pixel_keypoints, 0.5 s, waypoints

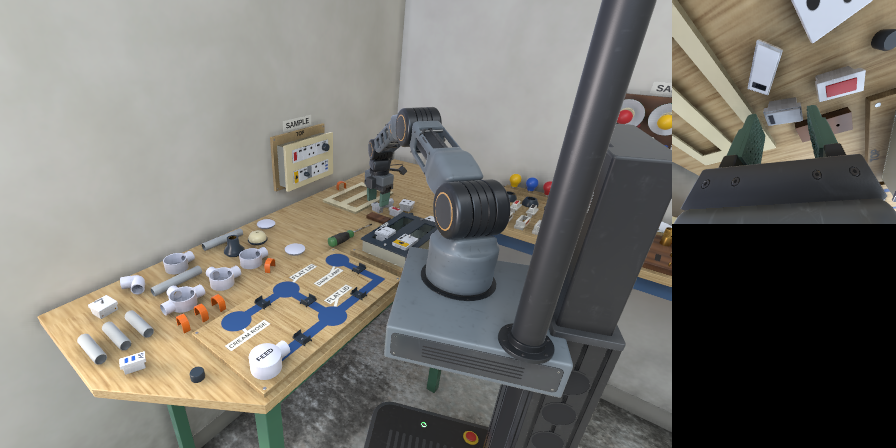R 152 -89 1420, 0 88 47, 61 37 -70, 54. Base. Camera 626, 0 -89 -46

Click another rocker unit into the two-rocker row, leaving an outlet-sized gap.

R542421506534462505548472505 B500500500
